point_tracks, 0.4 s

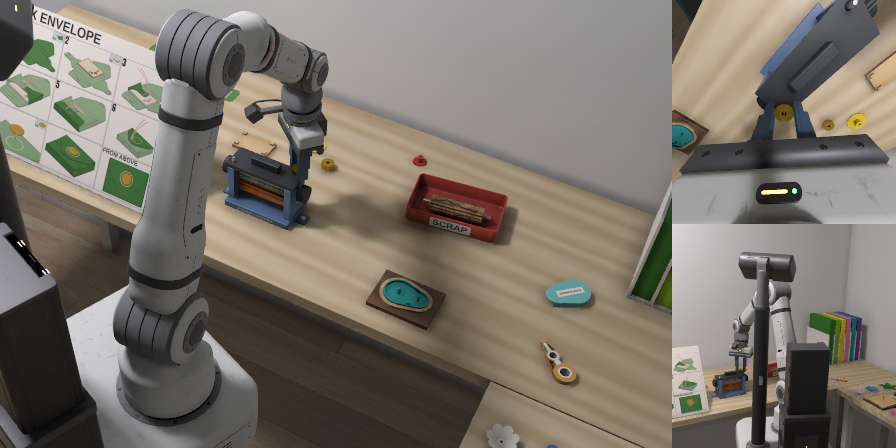R -68 -103 1649, -6 70 71, -38 -67 64, 25. Base. Camera 1205, 6 -71 -70
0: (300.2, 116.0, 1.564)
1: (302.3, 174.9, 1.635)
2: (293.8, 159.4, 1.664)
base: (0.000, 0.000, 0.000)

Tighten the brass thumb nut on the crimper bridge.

0: (300.5, 115.7, 1.564)
1: (293.3, 171.7, 1.638)
2: (302.8, 161.9, 1.659)
